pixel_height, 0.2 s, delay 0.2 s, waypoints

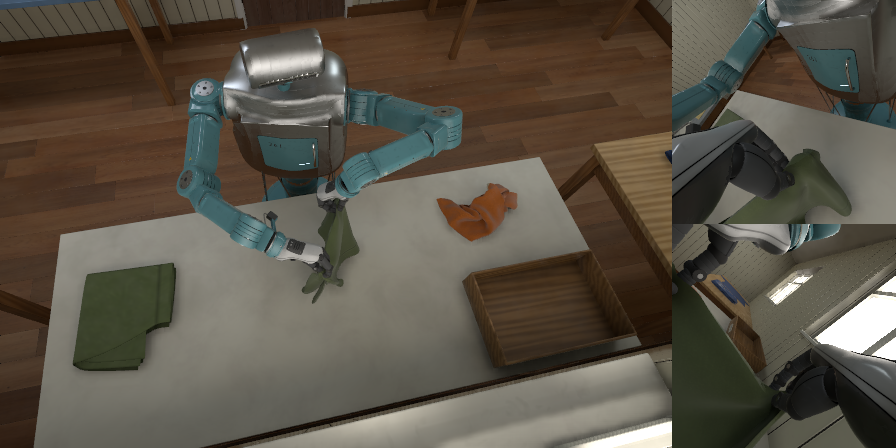R -8 938 335, 42 87 -24, 86 -47 -18, 0, tips 15 43 123, 27 52 125, 3 56 125. L 31 937 524, 25 97 -4, 95 -26 -20, 1, tips 11 -41 123, 17 -56 125, 4 -57 125. Base. Camera 1208, 2 89 45, 100 -3 0

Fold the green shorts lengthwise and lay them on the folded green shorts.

R329269270500489500500t504527486i492484492m501491496 L337205271500489500499t507474487i503519492m500509495 B500500500
